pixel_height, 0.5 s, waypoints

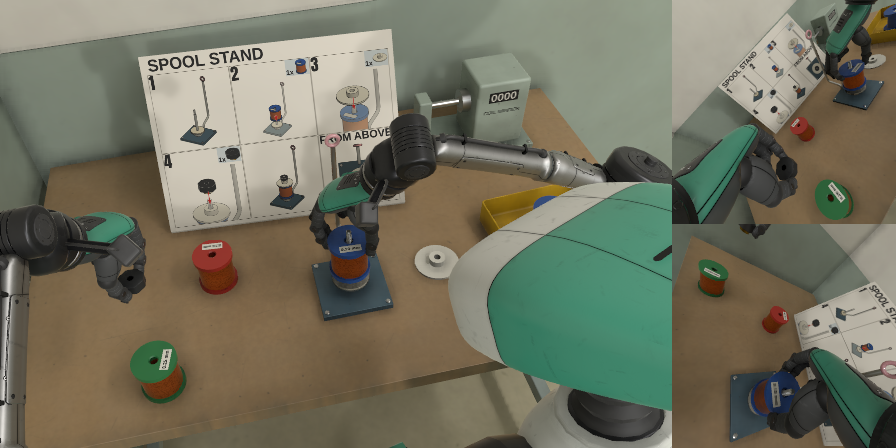R -15 686 623, 8 100 -1, -90 8 44, 51, tips 14 13 125, 24 78 125, 5 80 125, -10 43 56, -22 42 51. L -289 608 500, 1 100 1, -19 1 -98, 14, tips 15 -27 124, 15 -67 125, 6 -45 62, -10 -43 56, -22 -42 51. Base. Camera 795, -3 72 69, 100 5 0

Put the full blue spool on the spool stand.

R347248097500500500485t504533492i498484497m501487497r500500500l500500500 L130280187500500500486t501487497i502513497m500500500r500501500l501500500
